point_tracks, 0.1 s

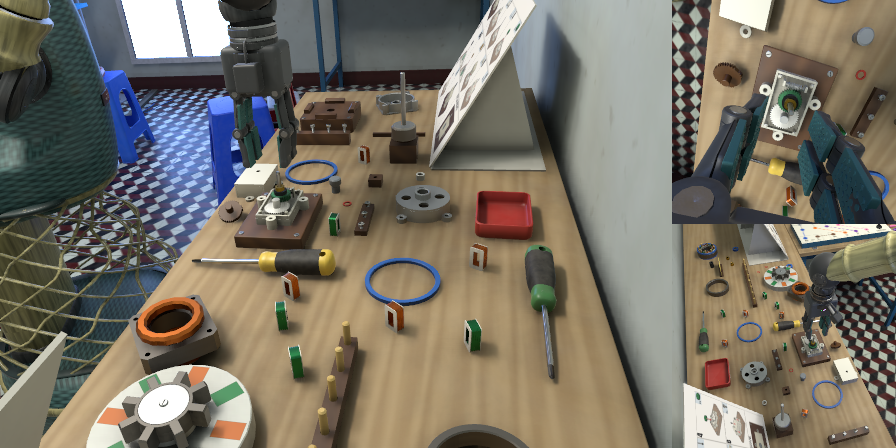R -95 -106 792, 8 88 46, 98 2 -21, 41. Camera 423, -8 -86 -51
0: (256.3, 63.6, 0.737)
1: (248.2, 149.0, 0.798)
2: (288.8, 148.9, 0.785)

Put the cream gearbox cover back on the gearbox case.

0: (249.8, 56.3, 0.759)
1: (232.8, 139.3, 0.826)
2: (292.0, 139.1, 0.807)
